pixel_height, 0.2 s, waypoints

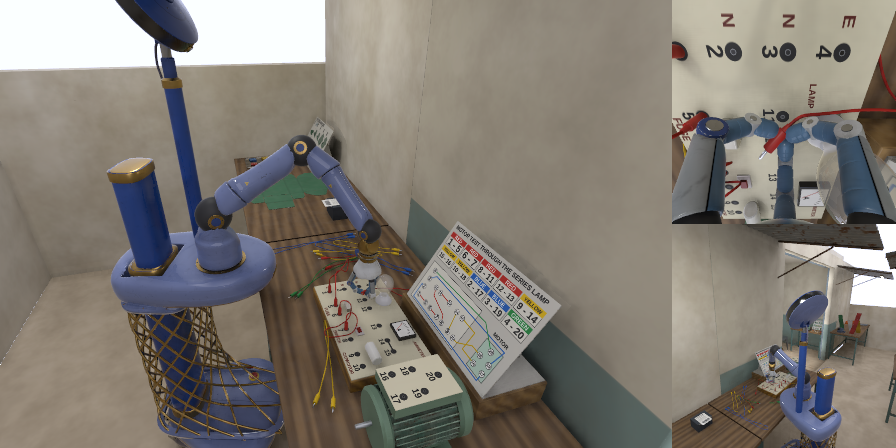R 107 834 1022, 0 100 1, 97 0 -22, 7, tips 0 -15 131, 7 6 129, -7 6 128. Base. Camera 909, 0 48 88, 100 -1 0

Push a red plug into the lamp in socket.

R365291081513496494493t500511492i495491494m506492493
